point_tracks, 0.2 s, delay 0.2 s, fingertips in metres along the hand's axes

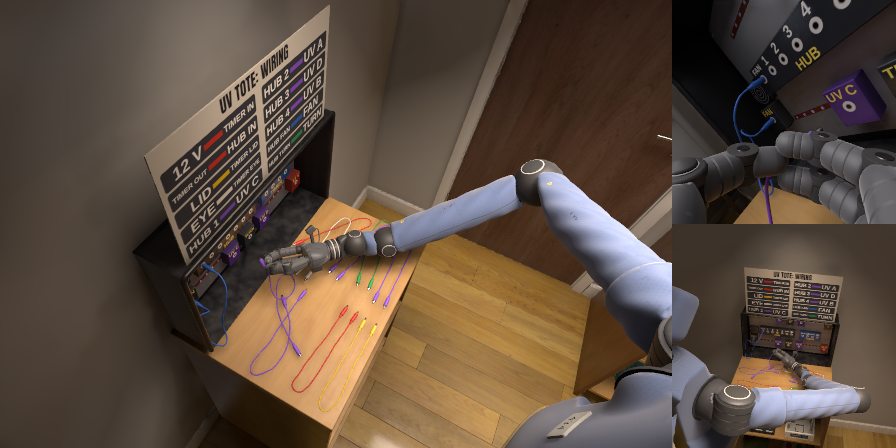R -190 119 1183, -93 24 -28, -32 -17 93, 0, tips 0 -8 160, 15 3 159, -15 5 160. Base. Camera 1132, 7 -61 -79
0: (307.1, 255.3, 1.217)
1: (266.1, 267.8, 1.174)
2: (264.8, 265.8, 1.192)
3 thumb: (0.000, -0.008, 0.160)
4 index: (0.015, 0.003, 0.159)
5 middle: (-0.015, 0.005, 0.160)
base: (0.000, 0.000, 0.000)

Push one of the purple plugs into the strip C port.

0: (284.5, 257.5, 1.235)
1: (243.1, 269.6, 1.194)
2: (242.3, 267.6, 1.213)
3 thumb: (0.000, -0.004, 0.156)
4 index: (0.015, 0.001, 0.159)
5 middle: (-0.015, 0.003, 0.159)
base: (0.000, 0.000, -0.001)
